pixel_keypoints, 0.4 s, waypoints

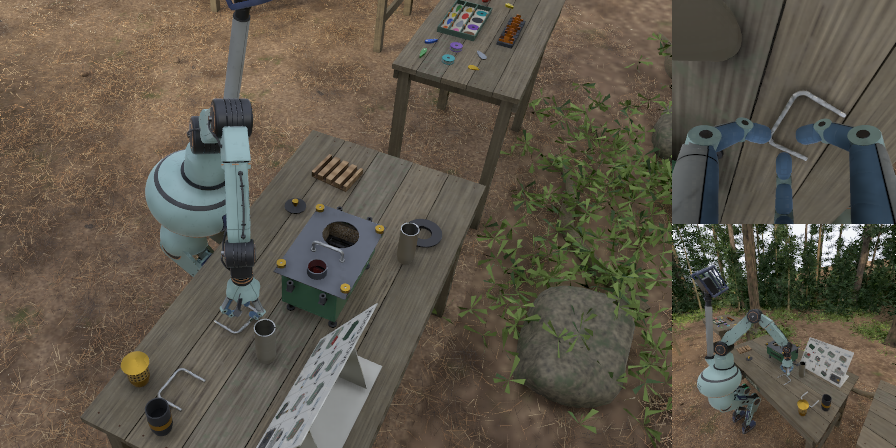R -259 250 1867, -5 70 72, -83 -43 36, 30, tips 0 -24 133, 20 11 132, -19 11 132. Base. Camera 1575, 5 -70 -71

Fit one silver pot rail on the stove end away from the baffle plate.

R408609522418653521402639522t500501500i500500501m500500500 B500500500
